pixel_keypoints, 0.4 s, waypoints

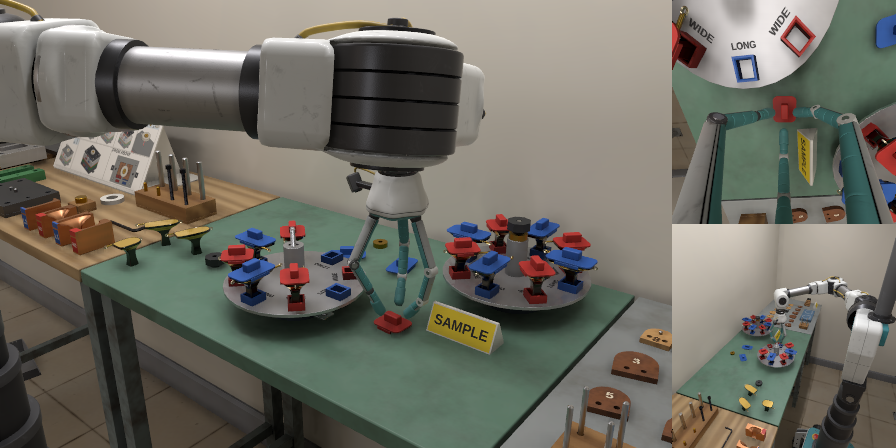R 87 118 952, 2 93 36, 97 -11 22, 31, tips 0 -22 200, 19 11 200, -19 11 199. Base. Camera 496, -3 -93 -36

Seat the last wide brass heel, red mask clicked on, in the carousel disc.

R560520507546636508572630505t500505500i495497500m504498501 B500500500
